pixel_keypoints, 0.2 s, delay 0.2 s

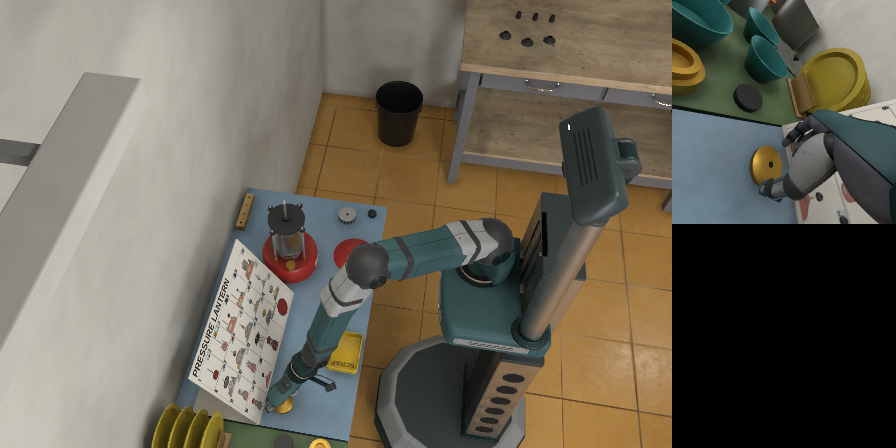R -153 489 1781, -10 46 88, -80 49 -34, 40, tips 15 9 124, 15 84 126, 6 44 74. Base. Camera 1763, 0 -58 -81

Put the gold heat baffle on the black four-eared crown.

R446748506456752507435774505t500499500i499501500m500500500 B500500500
